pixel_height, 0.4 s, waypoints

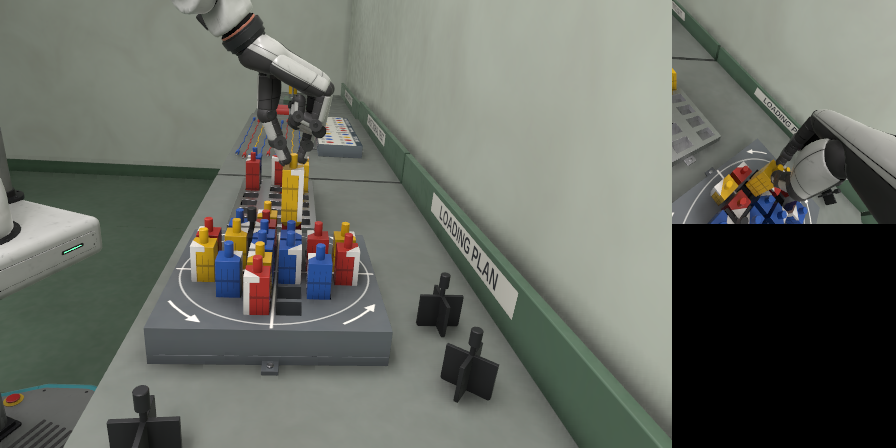R -55 192 783, 5 100 4, 93 -6 37, 1, tips 22 49 177, 24 78 179, 9 64 89, -14 61 79, -31 60 72. Camera 443, 3 37 93, 100 -7 0

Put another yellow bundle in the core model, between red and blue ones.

R294182198500501499499t505517495i502483494m500500500r500500500l501499500
